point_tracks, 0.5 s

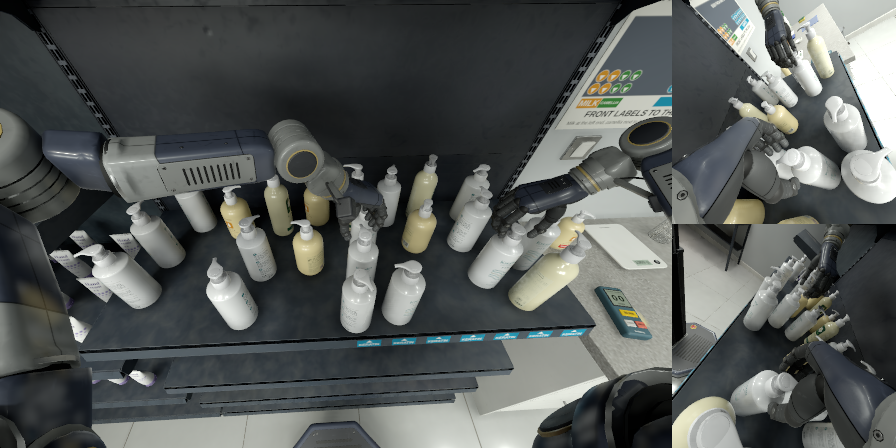R 399 18 551, -1 70 72, -100 -7 5, 50, tips 15 14 124, 21 79 125, 4 79 126, -12 78 122, -28 80 109. L 54 12 525, 1 69 73, -89 34 -30, 48, tips 15 -15 124, 21 -79 125, 4 -78 125, -12 -79 122, -28 -81 109. Base. Camera 595, 0 -69 -72
0: (550.6, 187.9, 0.464)
1: (532.6, 232.4, 0.549)
2: (499.9, 230.2, 0.553)
3: (0.015, 0.014, 0.124)
4: (0.021, 0.079, 0.125)
5: (0.004, 0.079, 0.126)
6: (-0.012, 0.078, 0.122)
7: (-0.028, 0.080, 0.109)
10: (364.7, 182.9, 0.438)
11: (346.3, 234.5, 0.514)
12: (374.3, 223.4, 0.535)
13: (0.015, -0.015, 0.124)
14: (0.021, -0.079, 0.125)
15: (0.004, -0.078, 0.125)
16: (-0.012, -0.079, 0.122)
17: (-0.028, -0.081, 0.109)
base: (0.000, 0.000, 0.000)

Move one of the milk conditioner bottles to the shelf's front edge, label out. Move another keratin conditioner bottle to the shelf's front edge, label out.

0: (541.5, 175.9, 0.427)
1: (523.5, 224.4, 0.513)
2: (490.1, 224.1, 0.514)
3: (0.015, 0.015, 0.124)
5: (0.004, 0.080, 0.126)
10: (311.8, 162.0, 0.463)
11: (304.2, 217.4, 0.532)
12: (326.8, 202.0, 0.566)
13: (0.014, -0.015, 0.124)
16: (-0.012, -0.078, 0.122)
